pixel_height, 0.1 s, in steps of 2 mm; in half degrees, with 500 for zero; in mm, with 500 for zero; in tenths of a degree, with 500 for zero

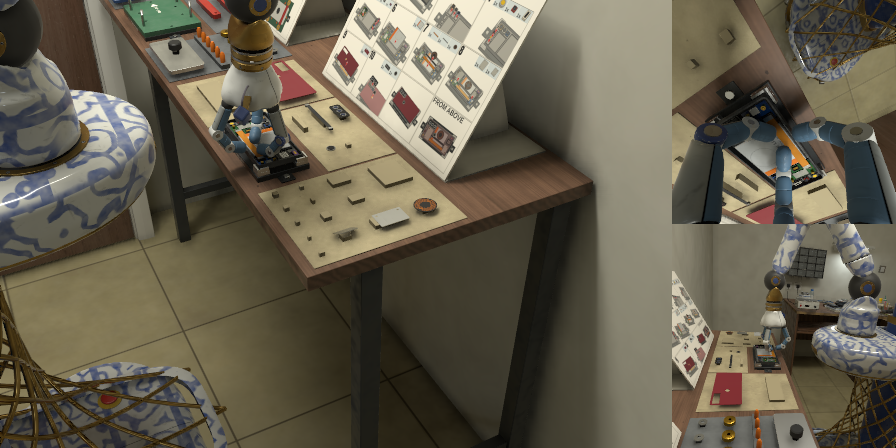R -139 609 1017, -8 100 6, -83 -10 55, 20, tips 0 -18 133, 16 9 133, -16 9 133. Base. Camera 1436, -1 60 80, 100 2 0

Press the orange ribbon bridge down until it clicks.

R251145415500500499501t500499500i500500500m499500500 B500500500
